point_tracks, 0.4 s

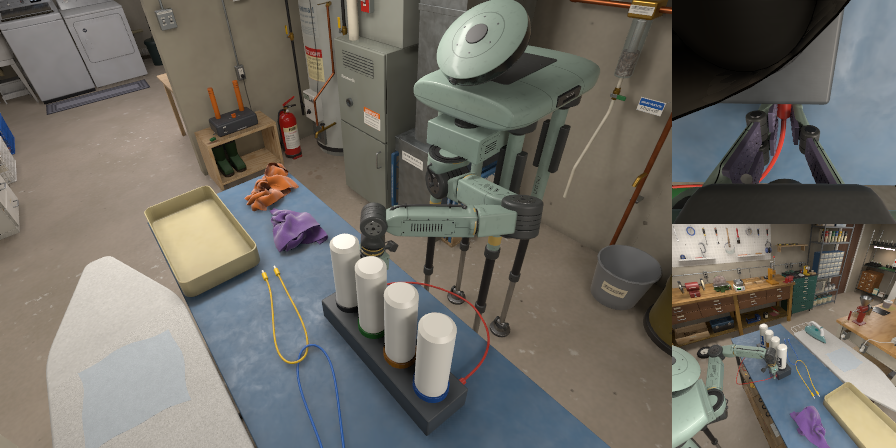R 99 187 1148, 2 80 60, -57 -48 66, 13. Base. Camera 922, -9 -77 -64
0: (371.0, 256.9, 1.076)
1: (373.3, 291.7, 1.137)
2: (366.0, 284.9, 1.159)
base: (0.000, 0.000, 0.000)

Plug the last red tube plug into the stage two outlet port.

0: (371.3, 257.0, 1.076)
1: (375.3, 293.4, 1.132)
2: (364.7, 283.4, 1.164)
